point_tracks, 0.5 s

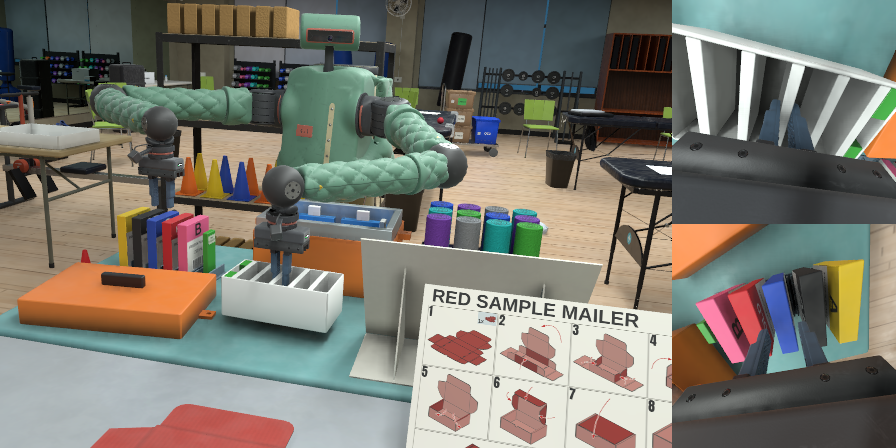R -461 -58 1572, -4 96 27, -95 -13 30, 36. L -121 122 1294, -5 96 27, -96 -12 26, 11. Camera 586, 5 -96 -27
0: (159.9, 156.5, 1.539)
1: (170.7, 202.6, 1.563)
2: (152.5, 200.1, 1.580)
10: (281.2, 225.9, 1.262)
11: (273.1, 277.5, 1.298)
12: (286.6, 279.6, 1.290)

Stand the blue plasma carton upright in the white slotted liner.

0: (160.1, 156.3, 1.540)
1: (170.9, 202.3, 1.564)
2: (152.6, 199.9, 1.581)
10: (289.9, 168.1, 1.267)
11: (284.1, 221.4, 1.302)
12: (292.6, 222.5, 1.297)
